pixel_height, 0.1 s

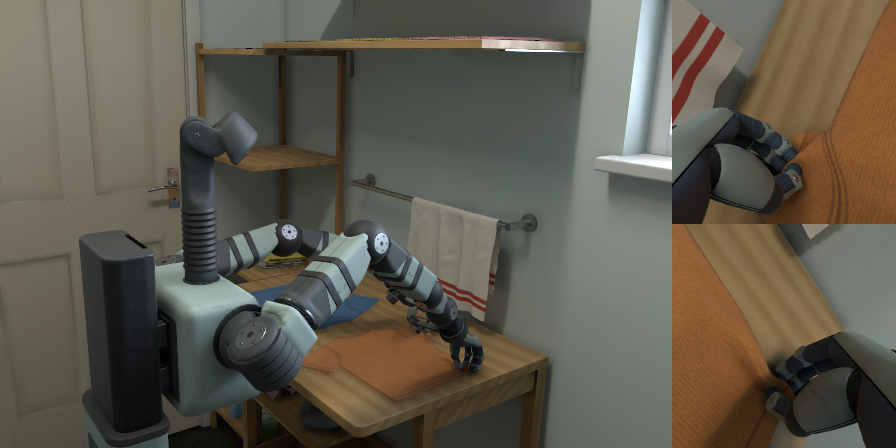R 309 716 1413, 2 100 -1, 77 -1 63, 0, tips 15 39 99, 18 51 103, 4 53 103, -10 56 102. L 234 715 1622, 0 100 0, -99 0 -12, 2, tips 14 -39 99, 18 -51 103, 4 -54 103, -10 -57 102. Base. Camera 726, 0 25 97, 100 -1 0

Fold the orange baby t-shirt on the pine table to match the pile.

R460369008t500509496i499490498m500495499r500495500 L417332008500500501498t501495499i499509499m500504501r500505500 B500500500
